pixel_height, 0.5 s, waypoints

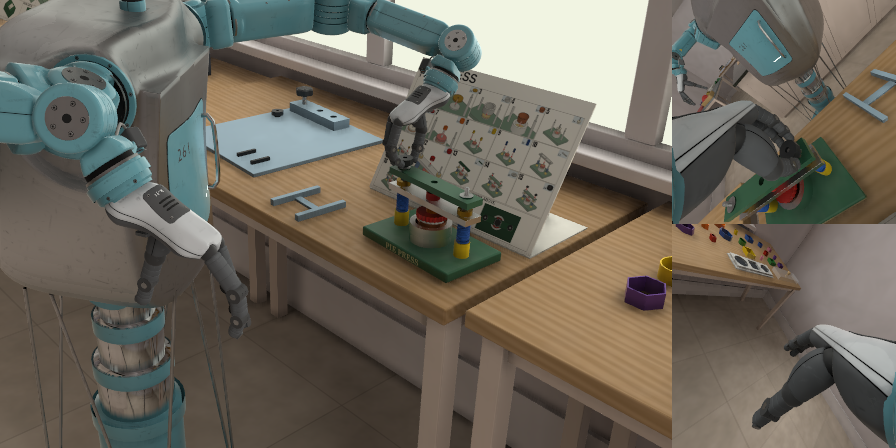R -146 452 717, 0 100 0, 92 0 -40, 96, tips 15 -12 123, 21 106 124, 4 106 125. L 135 553 1400, -2 100 -3, 78 3 62, 23, tips 14 -26 124, 24 -64 125, 6 -64 125. Base. Camera 710, 1 44 90, 100 -1 0

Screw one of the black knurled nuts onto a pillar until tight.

R190305258 L404156157500595500485t502488497i498511497m500509497 B500500500
